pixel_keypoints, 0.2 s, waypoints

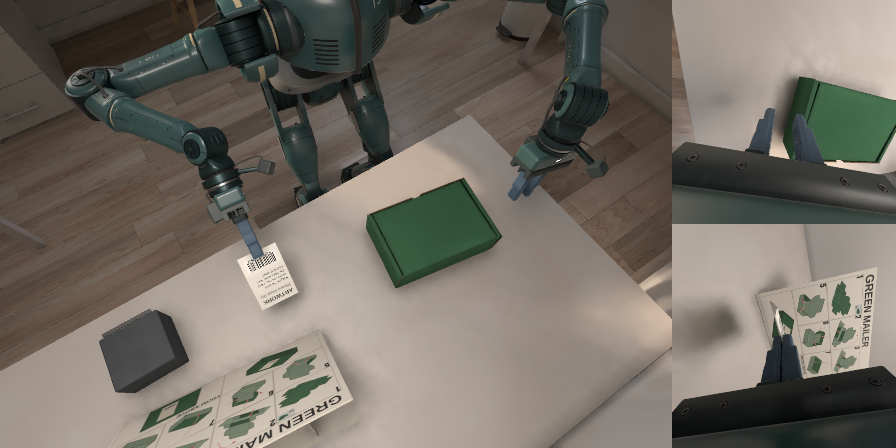R -148 50 707, 40 90 15, 22 7 -97, 0. L 383 -67 792, -10 62 78, -91 27 -33, 24. Base. Camera 836, -2 -42 -91

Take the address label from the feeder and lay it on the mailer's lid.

R424434511451522513452524505 L713383499 B500500500
